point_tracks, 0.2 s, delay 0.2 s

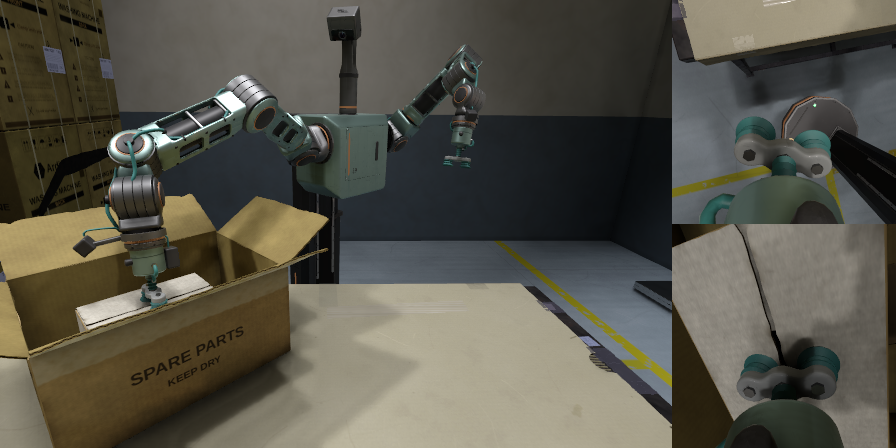R -313 143 652, 9 99 14, -68 -4 73, 0. L 338 -162 1054, -17 98 4, -91 -17 37, 40. Camera 459, 1 -95 -31
0: (143.7, 237.3, 0.635)
1: (156.7, 306.1, 0.645)
2: (152.9, 303.9, 0.659)
10: (463.1, 122.8, 1.049)
11: (444.3, 164.1, 1.065)
12: (466.3, 166.6, 1.043)

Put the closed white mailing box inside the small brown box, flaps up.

0: (143.6, 238.1, 0.636)
1: (160.7, 309.3, 0.630)
2: (149.2, 302.4, 0.674)
10: (463.1, 122.9, 1.048)
11: (444.3, 164.2, 1.065)
12: (466.3, 166.7, 1.043)
